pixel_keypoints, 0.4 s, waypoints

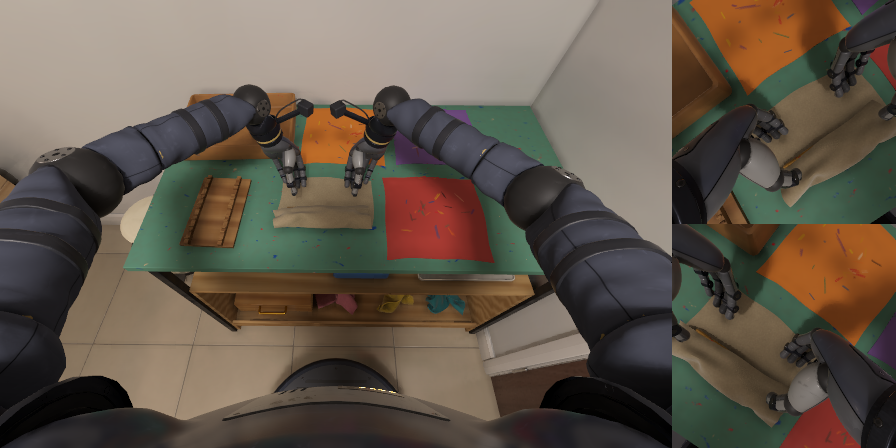R 40 -93 729, -20 92 35, -15 -38 91, 55, tips 15 12 124, 21 81 125, 4 82 125, -13 82 122, -28 83 109. L -96 -95 729, 20 92 35, -15 38 -91, 55, tips 15 -12 124, 21 -81 126, 4 -83 125, -13 -83 122, -28 -84 109. Base. Head 0 58. Camera 1404, 0 -53 -85

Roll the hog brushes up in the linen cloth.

R529370453525446531519423500t500500500i500500500m500499500r500500500l500500500 L445369455449447529458421504t500500501i500500500m500501500r500501500l500500500 B500500500 E501500
